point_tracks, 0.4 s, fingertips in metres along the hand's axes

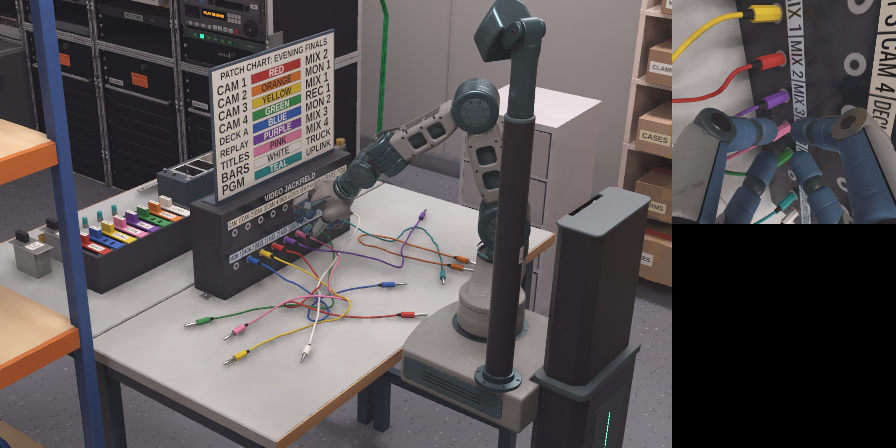R -63 -6 2418, -50 45 74, 13 -81 58, 23, tips 0 -21 158, 21 0 158, 0 21 158, -21 0 158. Base. Camera 2016, 0 -90 -43
0: (333.8, 197.0, 2.329)
1: (307.1, 227.7, 2.406)
2: (309.8, 213.1, 2.430)
3 thumb: (0.000, -0.021, 0.158)
4 index: (0.021, 0.000, 0.158)
5 middle: (0.000, 0.021, 0.158)
6 ring: (-0.021, 0.000, 0.158)
base: (0.000, 0.000, 0.000)

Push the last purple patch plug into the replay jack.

0: (356.7, 182.7, 2.375)
1: (337.4, 215.7, 2.458)
2: (343.2, 202.9, 2.484)
3 thumb: (0.000, -0.020, 0.158)
4 index: (0.020, 0.000, 0.158)
